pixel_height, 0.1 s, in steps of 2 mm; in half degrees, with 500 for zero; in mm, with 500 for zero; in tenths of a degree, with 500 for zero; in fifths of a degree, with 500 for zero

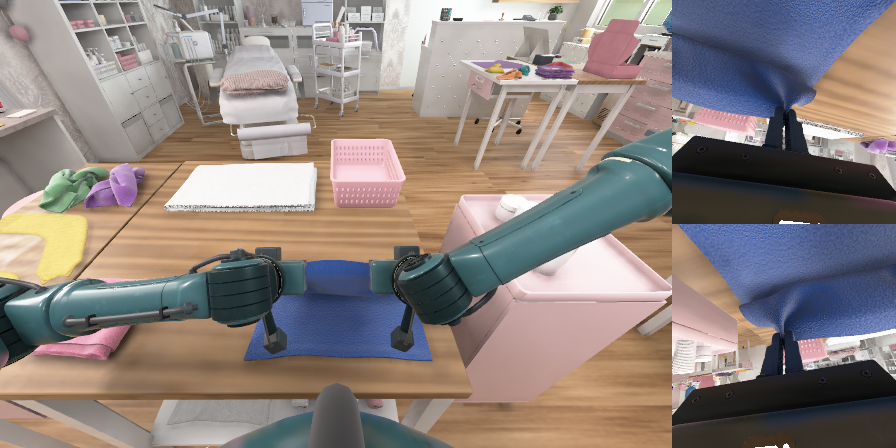R 109 388 329, 1 70 72, -100 1 0, 5. L -100 387 325, 1 70 72, -100 2 0, 5. Base. Head 0 40. Camera 1278, 0 64 77, 100 0 0

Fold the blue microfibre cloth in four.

R394284438514501500495 L279285438514500501499 B500500500
